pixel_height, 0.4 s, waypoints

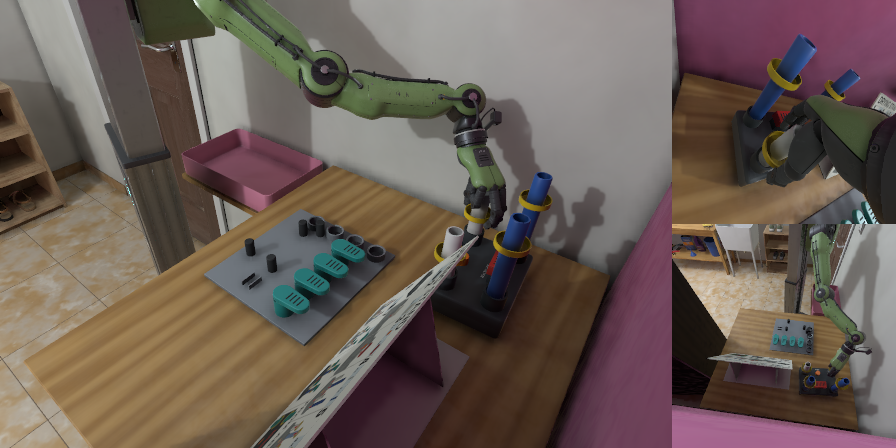R 303 519 715, 0 100 -4, 29 -4 -96, 70, tips 14 2 124, 24 87 126, 7 88 126, -10 42 58. Base. Camera 662, 0 61 79, 100 0 0

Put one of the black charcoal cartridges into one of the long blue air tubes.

R480210146500501500506t501499500i500505500m500505500r500499507 B500500500
